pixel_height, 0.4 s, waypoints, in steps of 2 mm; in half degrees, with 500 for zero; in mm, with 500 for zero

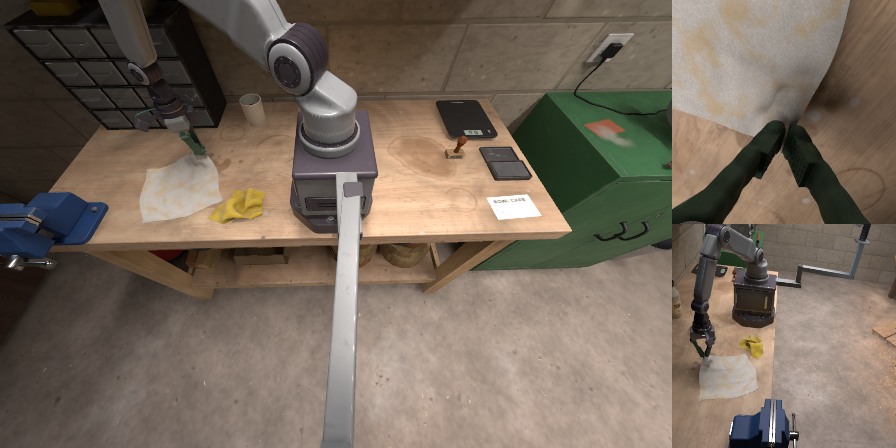R -417 470 541, 0 100 0, -33 0 94, 2. Camera 1410, 0 86 51, 100 0 0

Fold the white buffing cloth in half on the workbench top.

R174156491500500500498
